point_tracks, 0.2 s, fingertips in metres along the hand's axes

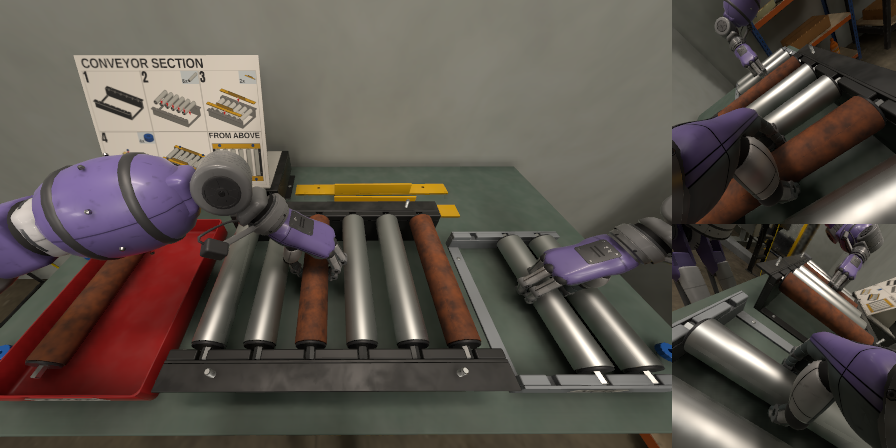R 403 136 436, 0 68 73, -100 1 -1, 38, tips 15 23 124, 24 75 125, 7 75 125, -10 40 63. L -39 90 420, 0 68 73, -100 0 0, 38, tips 15 -21 124, 23 -74 125, 6 -75 125, -10 -40 63. Base. Head 0 47. Camera 446, 0 -68 -73
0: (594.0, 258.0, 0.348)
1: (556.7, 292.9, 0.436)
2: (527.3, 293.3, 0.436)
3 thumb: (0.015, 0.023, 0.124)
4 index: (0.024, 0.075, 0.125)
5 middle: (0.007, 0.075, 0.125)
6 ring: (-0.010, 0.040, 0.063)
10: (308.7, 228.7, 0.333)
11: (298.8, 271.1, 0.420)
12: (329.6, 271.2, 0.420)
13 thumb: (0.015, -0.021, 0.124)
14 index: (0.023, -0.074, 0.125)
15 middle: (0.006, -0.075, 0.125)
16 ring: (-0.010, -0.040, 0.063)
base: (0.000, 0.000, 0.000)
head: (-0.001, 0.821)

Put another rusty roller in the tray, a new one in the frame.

0: (595.3, 257.1, 0.346)
1: (553.6, 292.4, 0.434)
2: (531.6, 292.7, 0.434)
3 thumb: (0.022, 0.076, 0.094)
4 index: (0.021, 0.041, 0.113)
5 middle: (0.005, 0.042, 0.110)
6 ring: (-0.010, 0.040, 0.060)
10: (308.8, 228.5, 0.332)
11: (302.9, 271.0, 0.420)
12: (325.7, 271.0, 0.420)
13 thumb: (0.022, -0.076, 0.093)
14 index: (0.020, -0.041, 0.113)
15 middle: (0.005, -0.043, 0.111)
16 ring: (-0.010, -0.040, 0.061)
